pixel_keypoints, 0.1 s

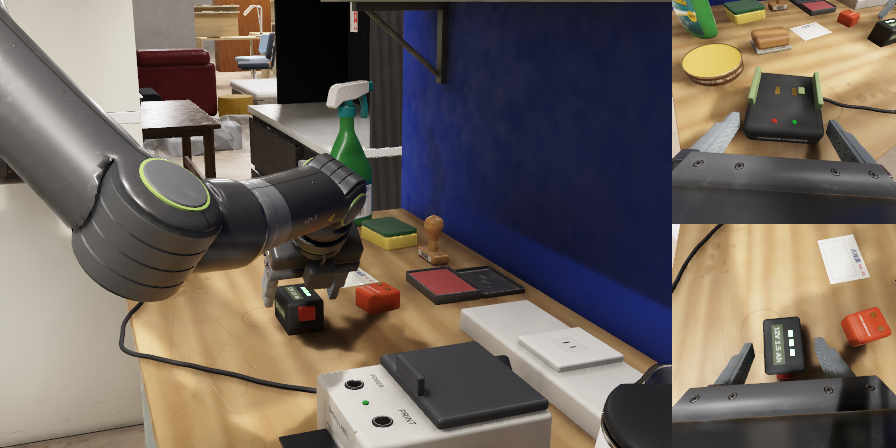R -46 89 1029, -18 60 78, 95 -9 29, 76. L -289 12 1360, 82 57 -5, -24 27 -93, 110. Camera 1264, -1 -96 -27

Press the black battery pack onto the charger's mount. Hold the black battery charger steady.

R477530513442613517482605506 L283456500321532500354500500
